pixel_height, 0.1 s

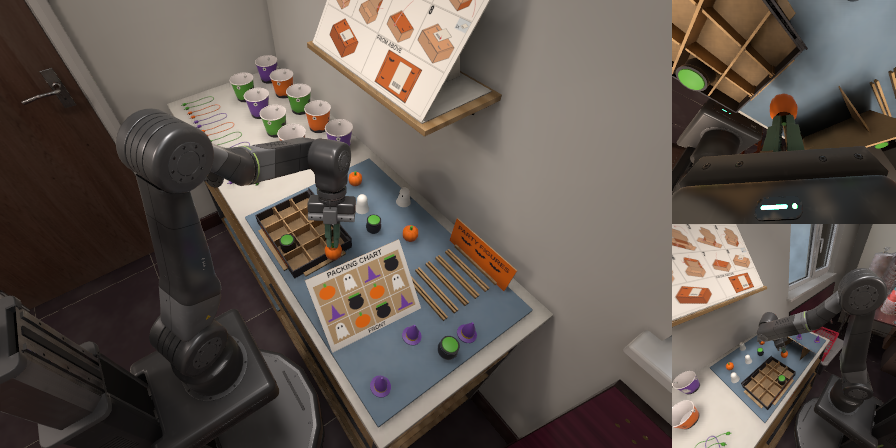R -41 752 554, -3 94 -34, 100 -1 -10, 7. Base. Camera 883, -3 78 63, 100 4 0

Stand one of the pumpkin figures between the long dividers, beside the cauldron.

R323232137501519501497
